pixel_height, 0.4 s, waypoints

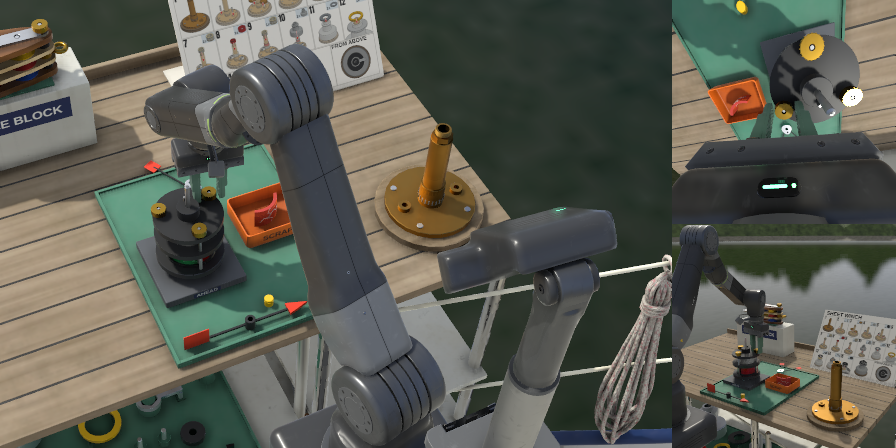R -125 1417 1280, 0 100 0, -95 0 -33, 31. Base. Camera 1580, 5 76 65, 100 -6 0

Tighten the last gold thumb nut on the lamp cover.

R208191163500487500469 B500500500
